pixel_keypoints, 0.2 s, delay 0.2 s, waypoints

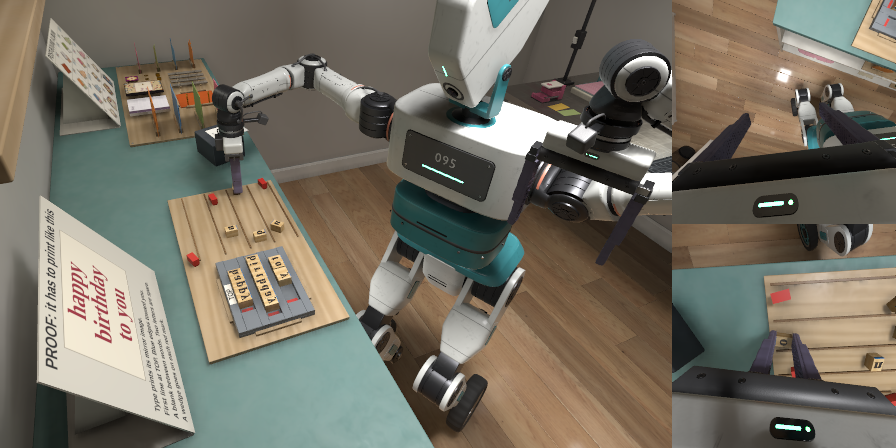R -281 -111 1293, -5 77 63, 21 63 -75, 29. L 346 16 708, -5 77 63, -76 -43 48, 128. Base. Camera 779, 5 -77 -63

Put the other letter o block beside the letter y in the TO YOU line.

R396377491401430483401437500 L749417500 B499500500
